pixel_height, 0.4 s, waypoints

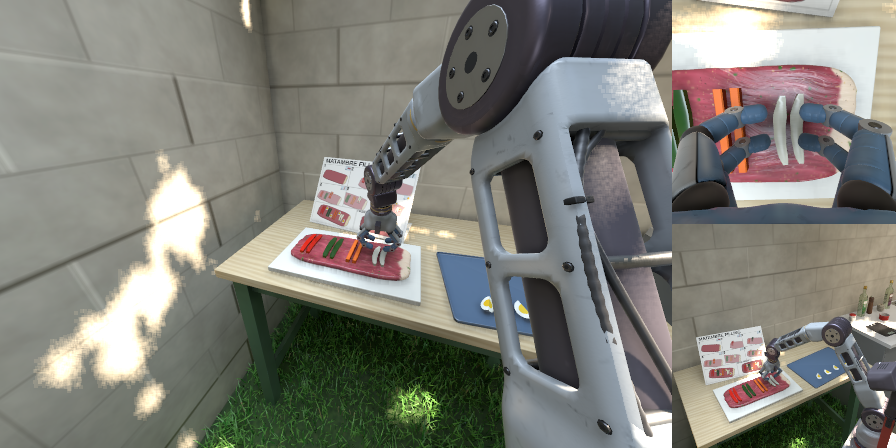R 140 394 614, 9 96 26, 95 0 -33, 31, tips 18 -24 131, 18 23 131, -18 23 131, -18 -23 131. Base. Camera 460, 0 46 89, 100 0 0

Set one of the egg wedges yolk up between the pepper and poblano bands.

R425253087503512498503t500499500i500501500m500502500r500498500 B500500500
